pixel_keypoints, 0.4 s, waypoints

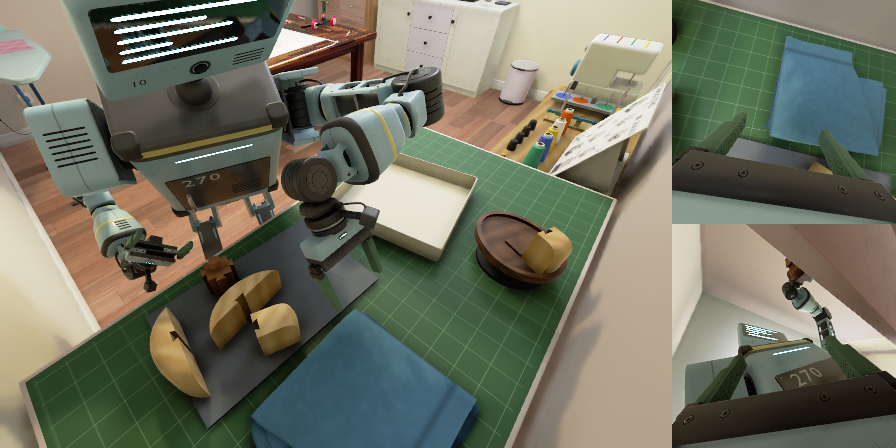R -434 44 779, 71 -38 -60, 70 25 67, 110. L 38 108 552, 39 85 35, -69 52 -51, 100. Base. Camera 1416, -1 -70 -71

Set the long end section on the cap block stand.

R314546500 L415538493402648513466608469
